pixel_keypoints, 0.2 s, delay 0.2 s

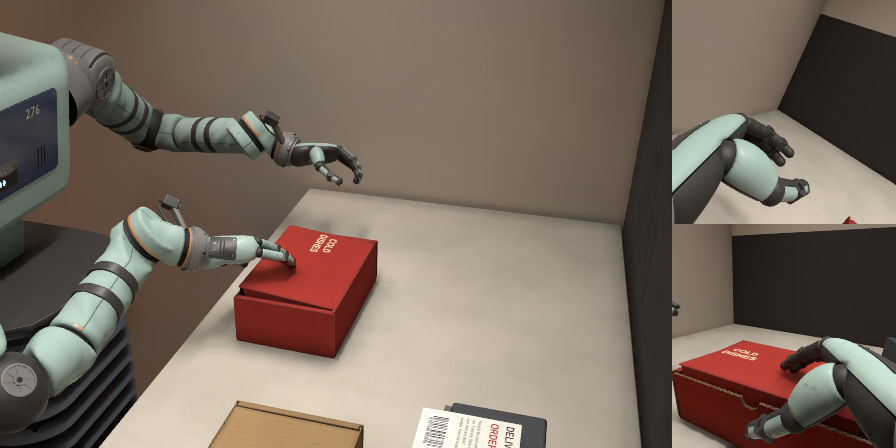R -113 59 1194, 39 34 86, 92 -11 -37, 69, tips 15 2 106, 17 80 106, 4 87 105. L 19 -83 1363, 54 64 -54, -82 25 -52, 27, tips 13 -19 105, 18 -59 105, 3 -59 105. Base. Camera 1467, 0 -90 -44

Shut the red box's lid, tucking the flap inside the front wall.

R393523500402561500451559505t500501500i500500500m499493501 L475371500498433499521424501t500500500i500500500m500500500 B500500500
